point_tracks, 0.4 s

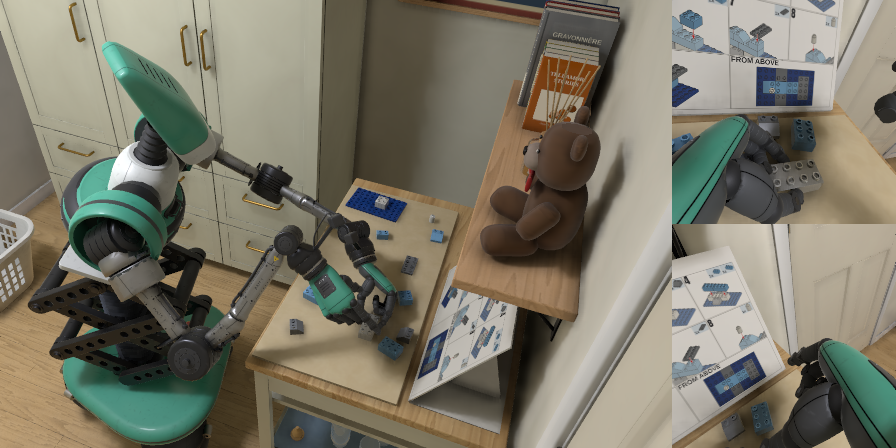R 65 178 1189, 61 45 65, 28 64 -72, 72, tips 15 -12 123, 15 106 124, 6 44 75, -10 40 66, -21 39 60. L 82 228 1326, -29 95 -11, -94 -26 23, 17, tips 15 -23 125, 15 -67 126, 6 -44 74, -10 -40 66, -21 -39 60. Base. Camera 1057, 5 -76 -65
0: (330.6, 286.0, 1.112)
1: (359.2, 292.1, 1.222)
2: (373.3, 324.8, 1.156)
3: (0.015, -0.012, 0.123)
4: (0.015, 0.106, 0.124)
5: (0.006, 0.044, 0.075)
6: (-0.010, 0.040, 0.066)
7: (-0.021, 0.039, 0.060)
10: (384.7, 271.5, 1.339)
11: (362.6, 318.5, 1.330)
12: (377.9, 323.3, 1.321)
13: (0.015, -0.023, 0.125)
14: (0.015, -0.067, 0.126)
15: (0.006, -0.044, 0.074)
16: (-0.010, -0.040, 0.066)
17: (-0.021, -0.039, 0.060)
base: (0.000, 0.000, 0.000)

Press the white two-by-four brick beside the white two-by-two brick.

0: (330.5, 286.0, 1.112)
1: (359.2, 292.1, 1.222)
2: (373.2, 324.7, 1.156)
4: (0.016, 0.106, 0.124)
5: (0.006, 0.043, 0.075)
7: (-0.021, 0.040, 0.061)
10: (384.5, 271.5, 1.338)
11: (365.9, 319.6, 1.327)
12: (374.1, 322.2, 1.323)
13: (0.020, -0.064, 0.108)
14: (0.023, -0.029, 0.107)
15: (0.006, -0.044, 0.071)
16: (-0.010, -0.040, 0.064)
17: (-0.021, -0.039, 0.057)
